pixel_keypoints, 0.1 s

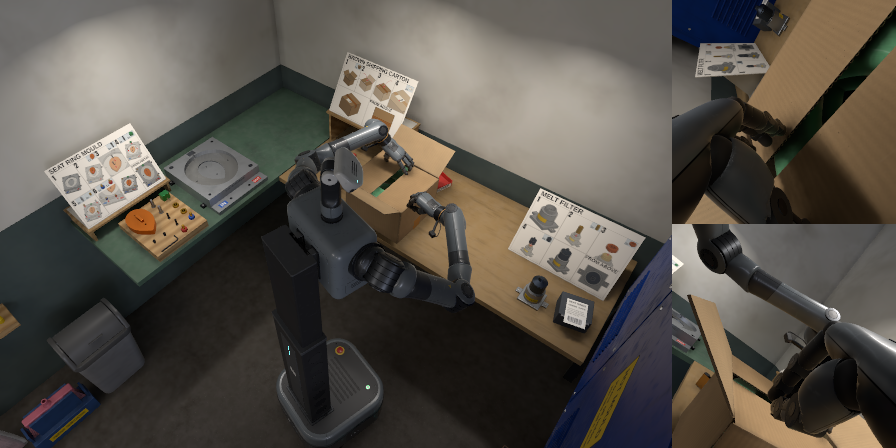R 305 -74 1953, -42 6 91, -47 -87 -16, 0, tips 15 41 123, 24 52 125, 6 51 125, -13 52 121. L 277 -267 2185, 23 42 88, -76 -49 43, 96, tips 18 10 122, 29 -106 123, 6 -107 125, -18 -107 121. Base. Camera 1694, -2 -66 -75

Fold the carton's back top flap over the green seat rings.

R584482488568487488565480487t499501499i500498499m500500499r500500500 L556389501549404501570419501t502498500i500499500m500500500r500500500 B500500500
